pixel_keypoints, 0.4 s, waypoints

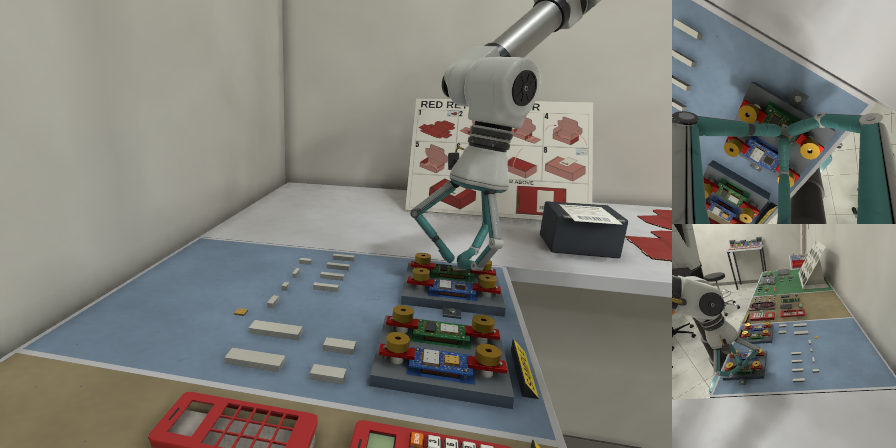R 185 82 705, -18 95 26, 96 23 -19, 11, tips 0 -11 167, 11 6 168, -11 7 167. Base. Camera 298, 2 -95 -30

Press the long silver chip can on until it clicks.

R627472496613580503625583502t500507500i493495500m507496500
